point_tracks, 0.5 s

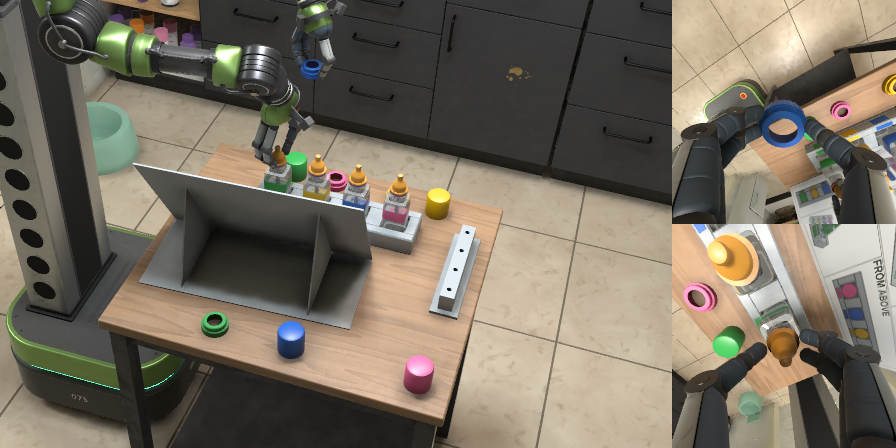R -119 -142 1860, -10 76 64, -62 46 -64, 34, tips 0 -27 145, 12 25 147, -12 24 147. L -49 -344 1996, -4 74 68, 61 55 -57, 41, tips 0 30 145, 12 -28 146, -12 -29 146. Base. Camera 1299, 4 -74 -68
0: (280.0, 102.9, 1.783)
1: (284.9, 147.4, 1.877)
2: (267.4, 158.2, 1.843)
3: (0.000, -0.027, 0.145)
4: (0.012, 0.025, 0.147)
5: (-0.012, 0.024, 0.147)
10: (313.7, 16.0, 1.915)
11: (320.8, 71.5, 1.979)
12: (304.1, 58.6, 2.014)
13: (0.000, 0.030, 0.145)
14: (0.012, -0.028, 0.146)
15: (-0.012, -0.029, 0.146)
base: (0.000, 0.000, 0.000)

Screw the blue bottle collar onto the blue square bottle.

0: (275.2, 55.3, 1.696)
1: (286.4, 101.7, 1.800)
2: (256.2, 117.8, 1.747)
3: (0.000, -0.042, 0.146)
4: (0.012, 0.041, 0.147)
5: (-0.012, 0.041, 0.147)
10: (313.7, 15.9, 1.915)
11: (318.7, 69.9, 1.983)
12: (306.1, 60.2, 2.009)
13: (0.000, 0.006, 0.137)
14: (0.012, -0.009, 0.140)
15: (-0.012, -0.009, 0.140)
base: (0.000, 0.000, 0.001)
